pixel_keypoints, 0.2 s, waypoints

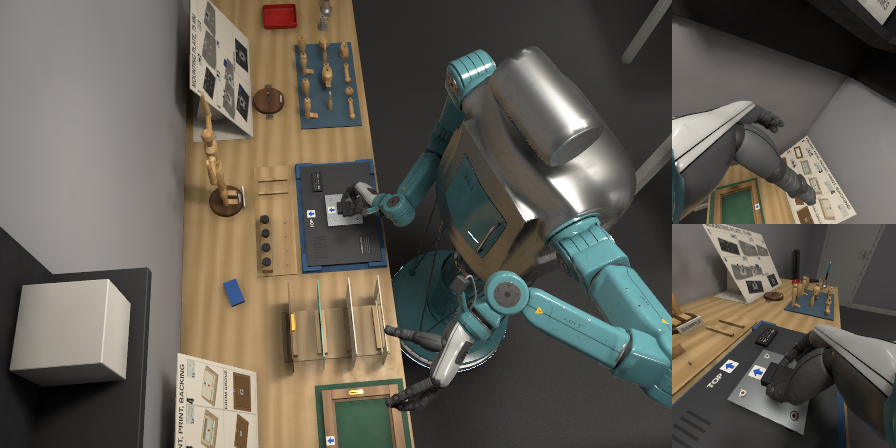R 27 -53 1744, -61 41 68, -11 -89 44, 19, tips 15 23 124, 15 70 125, 7 45 63. L 94 236 982, -88 17 44, -1 -94 34, 96, tips 15 12 123, 21 -106 124, 4 -106 125. Base. Camera 1591, 3 -44 -90

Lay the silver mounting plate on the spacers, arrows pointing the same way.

R534442493509480492507458494t500497500i500503500m500500500 L625702500554658500557764500 B500499500
